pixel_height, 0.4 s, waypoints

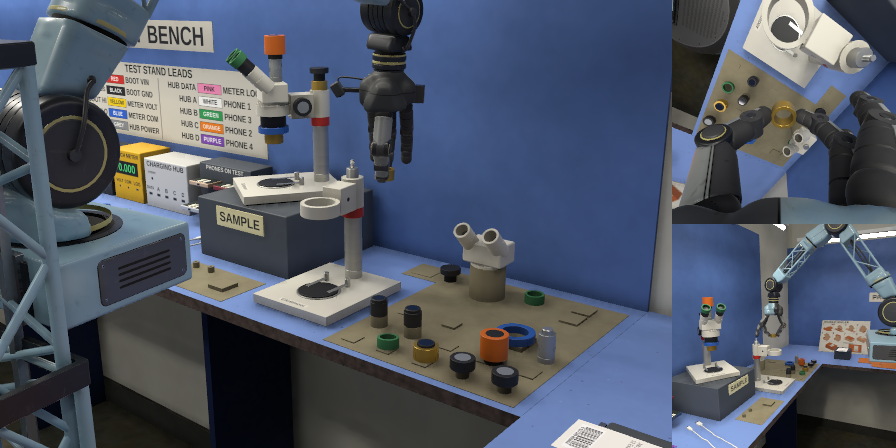R 83 322 1438, -4 100 5, 19 -4 98, 29, tips 0 -28 175, 30 94 176, 0 24 177, -30 95 176. Base. Camera 599, 0 29 96, 100 2 0

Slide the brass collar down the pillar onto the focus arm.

R358137313499500496485t500525490i500500500m500463482r500500500
